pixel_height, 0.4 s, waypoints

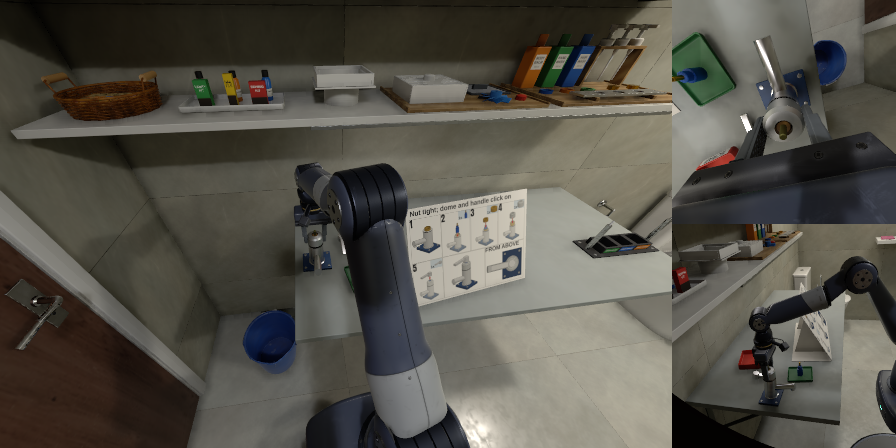R -68 546 570, 1 100 -1, -99 1 -13, 49. Base. Head -12 40. Camera 667, 0 65 76, 100 0 0

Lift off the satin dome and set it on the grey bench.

R313226169500500500490 B500500500 E499500
